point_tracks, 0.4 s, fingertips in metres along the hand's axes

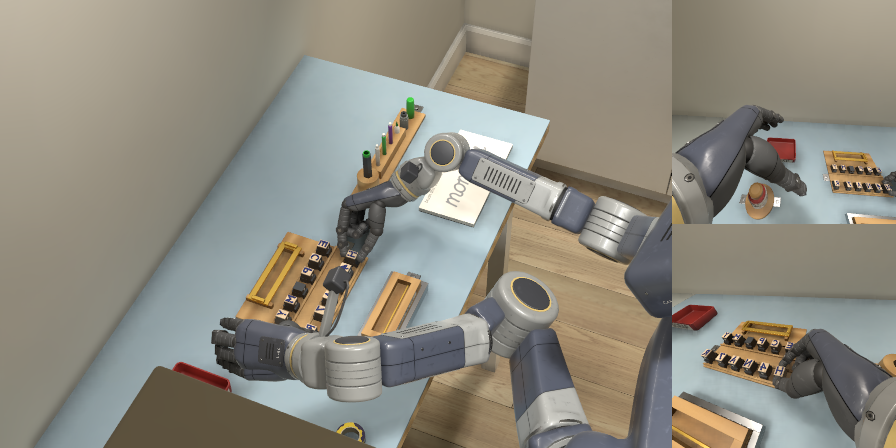R 30 47 1929, -23 96 18, -91 -28 31, 6, tips 15 32 125, 15 62 126, 6 44 74, -10 40 66, -22 39 60. L -93 146 1521, -1 0 100, 100 9 1, 96, tips 15 12 123, 21 -106 124, 4 -106 125, -13 -107 122, -28 -104 102. Camera 1545, -6 -64 -77
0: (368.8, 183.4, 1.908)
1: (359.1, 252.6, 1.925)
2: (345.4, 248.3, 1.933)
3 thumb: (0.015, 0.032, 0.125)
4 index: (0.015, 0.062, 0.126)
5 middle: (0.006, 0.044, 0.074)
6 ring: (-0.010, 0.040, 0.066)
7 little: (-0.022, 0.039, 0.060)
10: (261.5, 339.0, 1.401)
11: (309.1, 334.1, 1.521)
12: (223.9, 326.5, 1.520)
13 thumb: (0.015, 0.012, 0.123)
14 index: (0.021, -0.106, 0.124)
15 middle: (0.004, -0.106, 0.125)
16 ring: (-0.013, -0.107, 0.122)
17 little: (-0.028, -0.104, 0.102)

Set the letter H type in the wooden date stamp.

0: (368.7, 174.9, 1.890)
1: (357.1, 244.3, 1.908)
2: (346.4, 241.0, 1.914)
3 thumb: (0.016, 0.044, 0.121)
4 index: (0.017, 0.050, 0.122)
5 middle: (0.006, 0.044, 0.070)
6 ring: (-0.010, 0.040, 0.063)
7 little: (-0.021, 0.040, 0.056)
10: (261.4, 339.0, 1.401)
11: (308.9, 334.1, 1.522)
12: (223.8, 326.4, 1.521)
